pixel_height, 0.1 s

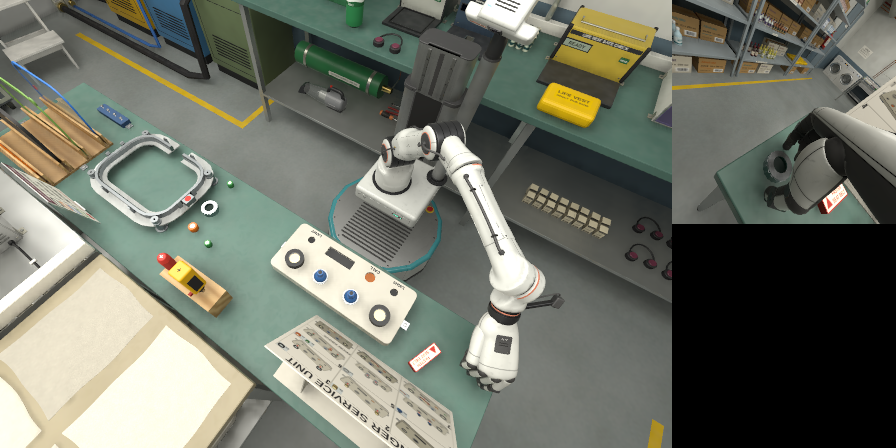R 387 901 98, 0 100 -1, -17 -1 -99, 49, tips 21 18 177, 21 115 178, 8 62 105, -14 57 94, -30 55 85. Base. Camera 926, 1 87 49, 100 -1 0

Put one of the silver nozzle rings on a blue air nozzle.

R481362025500500500491t500509500i500491500m500500500r500500500l500500500 B500500500
